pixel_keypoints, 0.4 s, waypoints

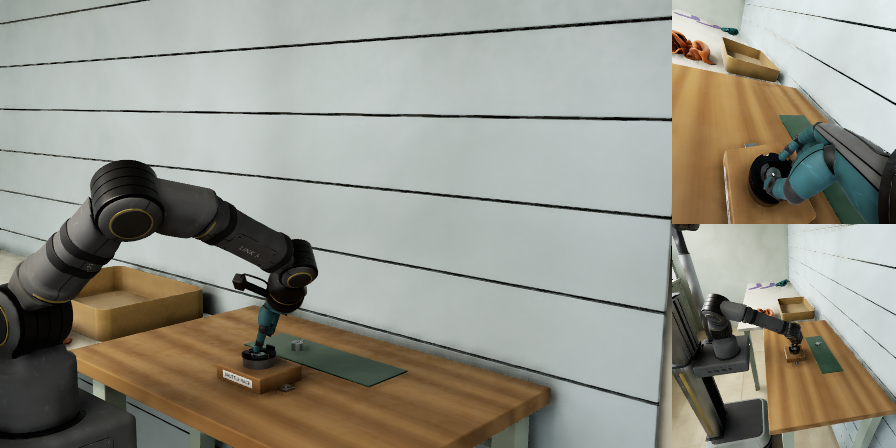R -137 215 1351, -35 92 17, 5 -17 98, 16, tips 13 20 104, 13 61 105, 6 36 61. Base. Camera 488, 0 -99 -16

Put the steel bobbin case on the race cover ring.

R448565499419656506432645513t500490500i499508500m500500501 B500500500
